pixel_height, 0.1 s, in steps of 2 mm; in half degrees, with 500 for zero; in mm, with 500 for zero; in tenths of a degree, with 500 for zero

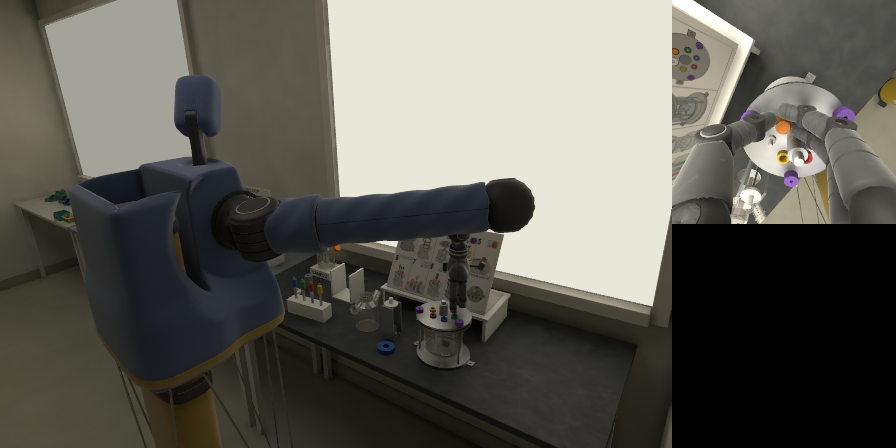R 365 761 1305, 1 100 0, -23 0 -97, 10, tips 0 -21 175, 15 1 172, -15 21 179. Base. Camera 954, -2 33 95, 100 6 0

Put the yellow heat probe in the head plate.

R456302096500500500512t500498501i500518505m500501500 B500500500
